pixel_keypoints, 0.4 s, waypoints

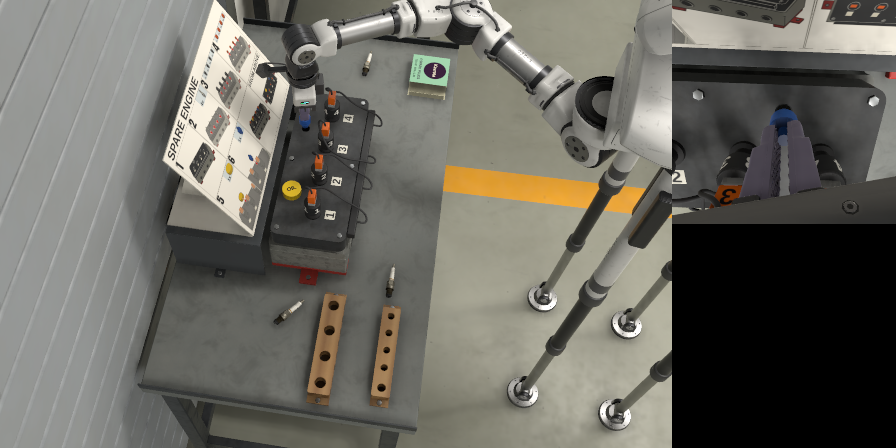R -72 -252 1808, 0 49 87, -11 -87 49, 8. Base. Camera 1681, 0 -48 -87

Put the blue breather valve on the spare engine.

R467287506468344507468333505 B499500500
